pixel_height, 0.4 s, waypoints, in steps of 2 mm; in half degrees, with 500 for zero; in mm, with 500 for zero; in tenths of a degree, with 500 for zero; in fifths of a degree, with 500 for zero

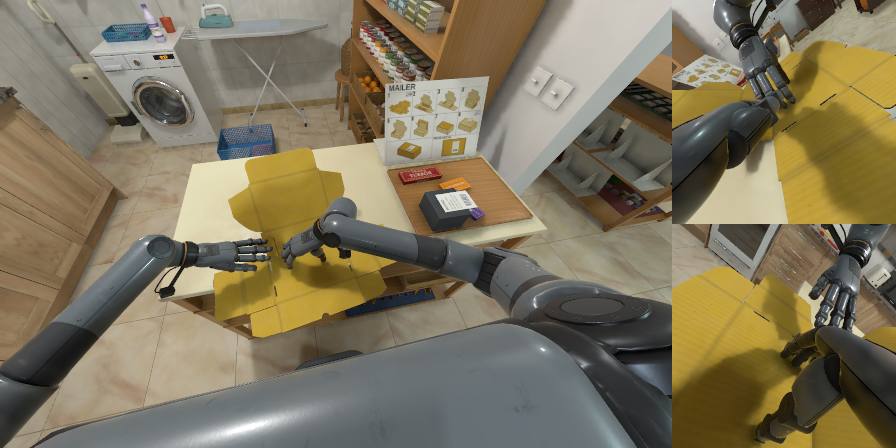R -91 631 306, -2 100 1, -99 -2 -16, 85, tips 18 -4 124, 28 97 124, 6 97 125, -17 98 121. L -284 621 275, 15 99 7, -91 17 -38, 26, tips 58 -103 74, 33 -139 101, 6 -151 104, -22 -144 97. Base. Head -12 55. Camera 1489, 0 82 58, 100 0 0

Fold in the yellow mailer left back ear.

R308262423499501499499t501498500i500500500m500497500r500500500 L232269434500500500501t500500500i500498497m500497493r500501500 B501500500 E499499
